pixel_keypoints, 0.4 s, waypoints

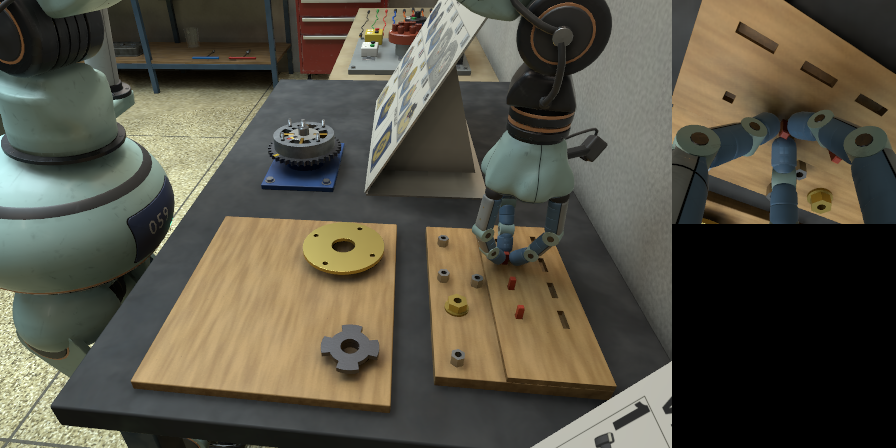R 204 31 557, 1 82 57, -13 57 -82, 8, tips 0 -12 147, 10 6 147, -10 6 147. Base. Camera 1246, -3 -82 -57

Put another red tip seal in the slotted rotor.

R691401499668528494670543505t500505500i496498499m504498499 B500500500
